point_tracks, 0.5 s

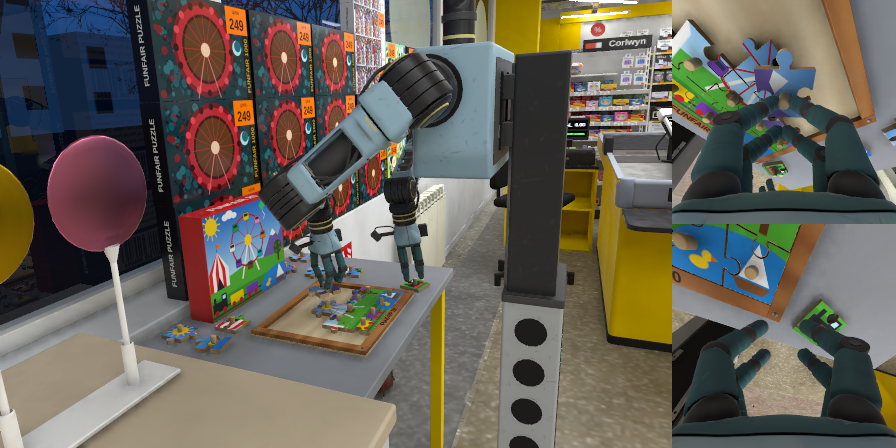R 200 125 1297, 18 95 24, 2 -25 97, 32, tips 19 -24 131, 19 24 131, -19 24 131, -19 -24 131. L -13 141 1246, 17 94 30, -51 -18 84, 6, tips 18 11 131, 19 -11 131, -19 -8 130, -19 4 129. Base. Camera 518, -5 -97 -25
0: (404.7, 227.0, 1.268)
1: (412.6, 274.1, 1.272)
2: (410.1, 267.4, 1.322)
3: (0.019, -0.024, 0.131)
4: (0.019, 0.024, 0.131)
5: (-0.019, 0.024, 0.131)
6: (-0.019, -0.024, 0.131)
10: (321.6, 234.5, 1.209)
11: (327.4, 277.6, 1.257)
12: (332.7, 280.4, 1.235)
13: (0.018, 0.011, 0.131)
14: (0.019, -0.011, 0.131)
15: (-0.019, -0.008, 0.130)
16: (-0.019, 0.004, 0.129)
base: (0.000, 0.000, 0.000)

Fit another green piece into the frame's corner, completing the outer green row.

0: (415.6, 224.3, 1.325)
1: (422.6, 269.6, 1.327)
2: (421.0, 263.3, 1.377)
3: (0.019, -0.024, 0.132)
5: (-0.019, 0.023, 0.131)
10: (342.2, 226.6, 1.290)
11: (343.3, 267.3, 1.338)
12: (350.1, 268.0, 1.330)
13: (0.018, 0.003, 0.128)
14: (0.019, 0.003, 0.125)
15: (-0.019, 0.001, 0.126)
16: (-0.019, -0.005, 0.125)
